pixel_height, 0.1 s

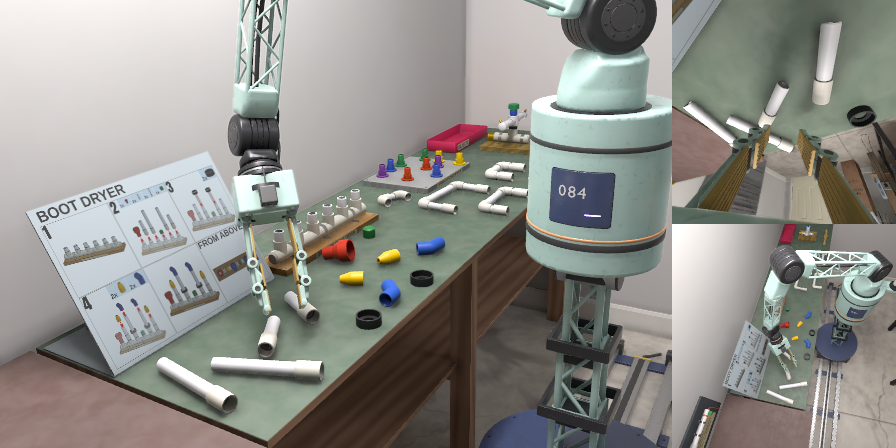R -130 560 1146, 16 79 -59, 97 0 26, 55. Base. Camera 650, -2 34 94, 100 6 0

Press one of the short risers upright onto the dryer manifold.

R273293095499518500501
